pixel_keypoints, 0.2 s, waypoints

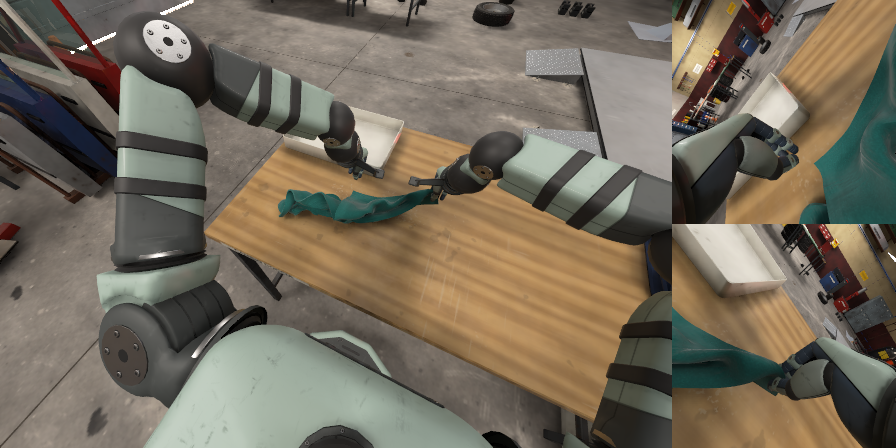R 258 -77 613, 0 53 85, 34 -80 50, 0, tips 12 31 105, 18 42 106, 2 43 107, -10 38 102. L 60 -138 650, 1 52 85, -36 79 -49, 0, tips 12 -33 103, 19 -44 106, 3 -44 105, -11 -45 102. Base. Head 25 58. Camera 1367, 0 -53 -85

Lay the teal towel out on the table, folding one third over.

R615404500595461497596449503t504529486i498483492m502489494r500500500 L525377508518439495523419519t501519501i500480501m501482500r500481500 E499500
